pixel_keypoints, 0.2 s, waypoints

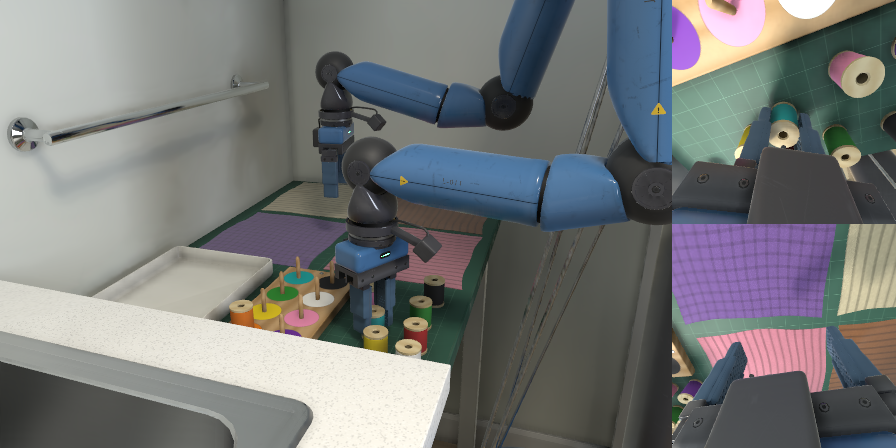R 4 -82 1158, 3 94 35, 27 -34 90, 94. L 53 135 801, 3 94 34, 78 -24 58, 30. Base. Camera 437, -3 -94 -35

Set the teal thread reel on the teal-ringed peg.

L535506492548616491524632494 B500500500
